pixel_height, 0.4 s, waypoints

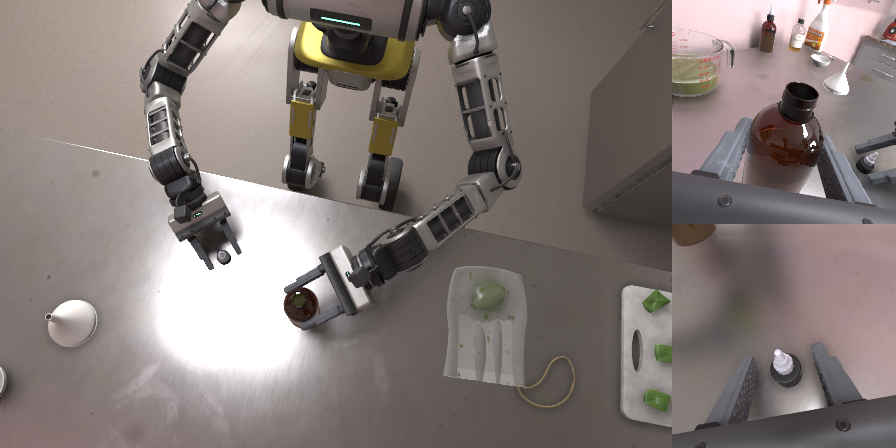R -227 994 259, 41 60 -69, -86 0 -51, 52. L -60 876 138, -86 29 -41, -43 0 90, 60. Camera 1015, 0 95 31, 100 0 0

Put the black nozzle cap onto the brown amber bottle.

R222255020500500500469 L299305139500500500486
